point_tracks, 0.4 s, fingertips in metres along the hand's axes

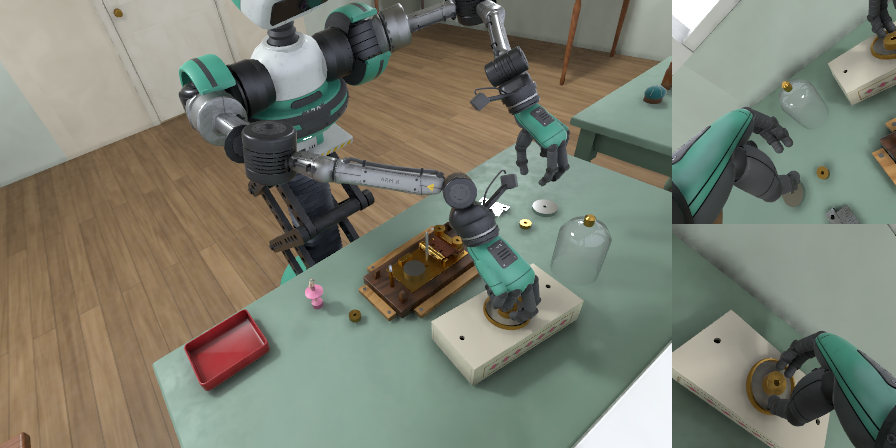R 293 135 696, 15 75 64, 56 47 -68, 32, tips 15 23 124, 23 71 125, 6 69 125, -10 42 57, -22 42 51. L 411 -104 835, 16 75 64, -59 -45 67, 31, tips 15 -23 124, 24 -70 125, 6 -70 125, -10 -40 66, -21 -39 60. Base. Camera 674, -16 -75 -64
0: (515.1, 252.4, 0.619)
1: (493.3, 292.6, 0.714)
2: (519.0, 311.0, 0.678)
3 thumb: (0.015, 0.023, 0.124)
4 index: (0.023, 0.071, 0.125)
5 middle: (0.006, 0.069, 0.125)
6 ring: (-0.010, 0.042, 0.057)
7 little: (-0.022, 0.042, 0.051)
10: (544.5, 119.5, 0.758)
11: (522.9, 168.3, 0.852)
12: (546.0, 177.4, 0.818)
13 thumb: (0.015, -0.023, 0.124)
14 index: (0.024, -0.070, 0.125)
15 middle: (0.006, -0.070, 0.125)
16 ring: (-0.010, -0.040, 0.066)
17 little: (-0.021, -0.039, 0.060)
base: (0.000, 0.000, 0.000)

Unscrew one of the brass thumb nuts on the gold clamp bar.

0: (478.8, 245.9, 0.601)
1: (460.1, 287.0, 0.698)
2: (487.7, 307.7, 0.658)
3 thumb: (0.015, 0.020, 0.124)
4 index: (0.023, 0.074, 0.125)
5 middle: (0.006, 0.073, 0.125)
6 ring: (-0.010, 0.041, 0.062)
7 little: (-0.022, 0.039, 0.058)
10: (505.9, 144.2, 0.751)
11: (487.1, 191.8, 0.843)
12: (511.5, 199.6, 0.813)
